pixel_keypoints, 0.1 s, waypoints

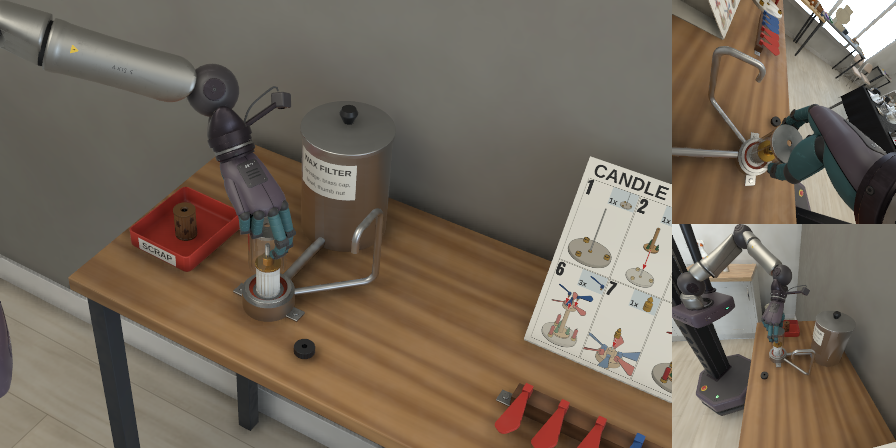R -105 20 1512, -3 76 65, 59 54 -61, 52, tips 16 12 124, 24 79 125, 7 80 125, -10 43 56, -22 42 51. Base. Camera 1133, 3 -76 -64

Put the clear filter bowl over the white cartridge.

R430447513421524509442554515t501516498i499491499m500493498r500500500l501500500 B500500500
